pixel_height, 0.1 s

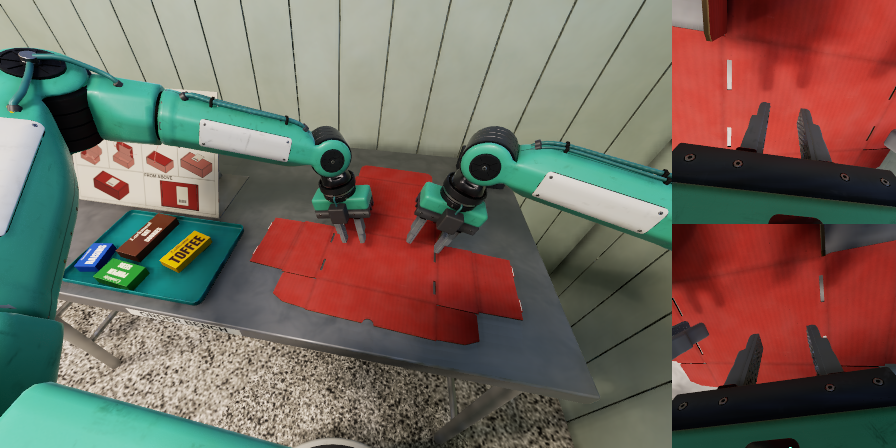R 180 421 383, -23 97 6, 94 24 -24, 48. L 38 451 425, 25 97 -6, 93 -26 -25, 30. Base. Head 12 44. Camera 499, 0 70 72, 100 0 0

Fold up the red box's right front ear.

R442267066498500494502 L345260047499500500500 B500500500 E500500
